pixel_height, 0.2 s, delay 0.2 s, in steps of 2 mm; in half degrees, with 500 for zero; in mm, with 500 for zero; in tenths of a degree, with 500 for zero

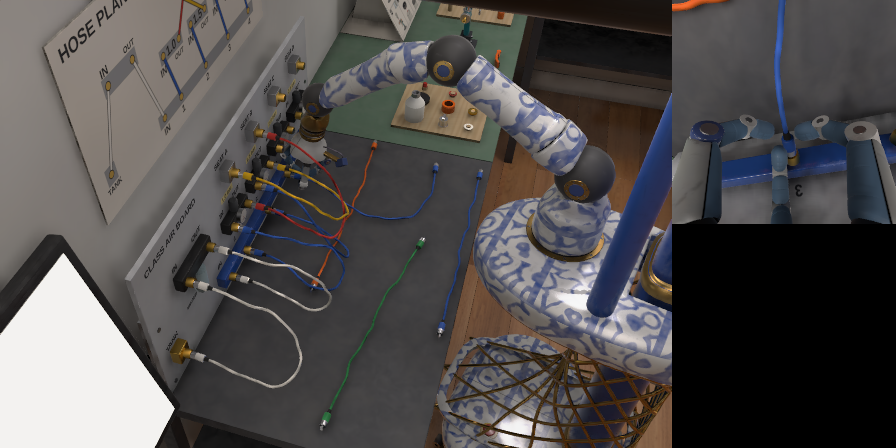R -96 1165 1264, -19 98 6, -86 -14 -50, 24, tips 0 -20 133, 17 11 132, -19 5 131. Base. Camera 2029, -1 72 69, 100 1 0

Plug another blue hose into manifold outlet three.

R310174440500500500508t500499499i501499500m496513503 B500500500
